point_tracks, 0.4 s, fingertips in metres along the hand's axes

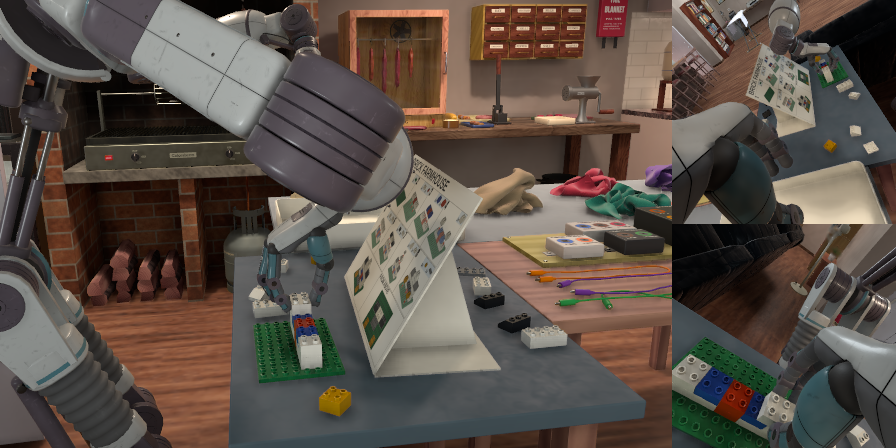R -64 124 1001, 3 97 26, -99 7 -14, 27, tips 21 32 153, 33 79 154, 9 79 153. L -64 -282 1519, 1 96 26, -43 -23 87, 46, tips 21 -25 153, 33 -91 155, 9 -91 154. Base. Camera 1224, -2 -97 -26
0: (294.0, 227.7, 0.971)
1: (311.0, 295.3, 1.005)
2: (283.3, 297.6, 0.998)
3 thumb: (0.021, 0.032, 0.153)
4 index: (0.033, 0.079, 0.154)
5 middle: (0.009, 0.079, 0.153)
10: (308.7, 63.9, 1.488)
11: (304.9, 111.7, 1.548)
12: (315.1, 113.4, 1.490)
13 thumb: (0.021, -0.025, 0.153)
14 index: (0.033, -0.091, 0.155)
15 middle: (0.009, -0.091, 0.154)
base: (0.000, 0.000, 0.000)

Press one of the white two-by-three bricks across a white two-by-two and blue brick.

0: (294.7, 227.7, 0.970)
1: (312.4, 295.2, 1.005)
2: (282.6, 297.6, 0.998)
3 thumb: (0.021, 0.030, 0.153)
4 index: (0.034, 0.082, 0.154)
5 middle: (0.008, 0.083, 0.153)
10: (309.0, 63.6, 1.488)
11: (305.3, 111.3, 1.548)
12: (315.4, 113.1, 1.490)
13 thumb: (0.022, -0.025, 0.153)
